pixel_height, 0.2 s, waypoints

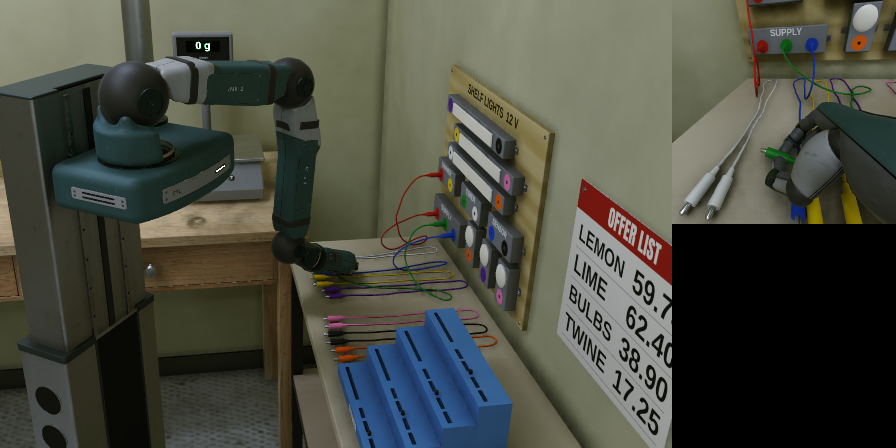R 24 856 1640, -1 72 69, 100 0 2, 1, tips 20 33 107, 19 54 109, 7 45 63. Base. Camera 854, 1 41 91, 100 -2 0

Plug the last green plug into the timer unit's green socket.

R338270000502501500499t500506496i502490494m500500500 B500500500
